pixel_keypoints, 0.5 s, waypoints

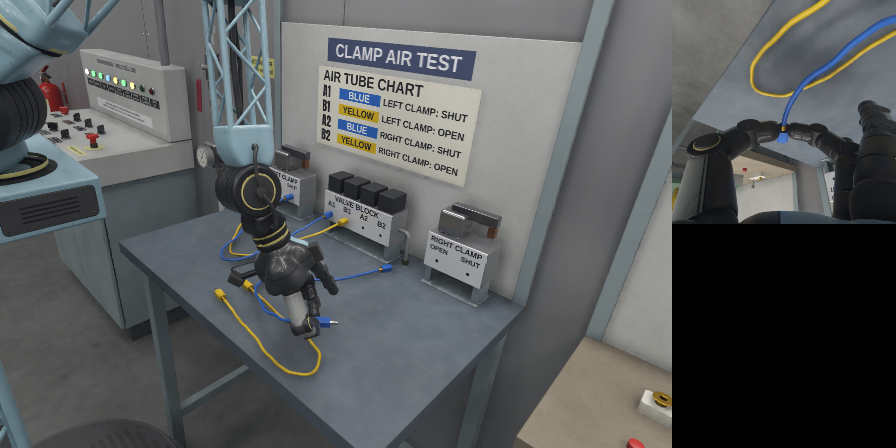R -38 177 779, 36 84 42, 1 -45 89, 9, tips 0 -17 158, 30 103 173, 0 15 160, -30 95 176. Camera 577, 5 -90 -43

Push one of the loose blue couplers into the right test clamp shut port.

R477584449502661479498651468t500517490i500493503m500472481r500500501
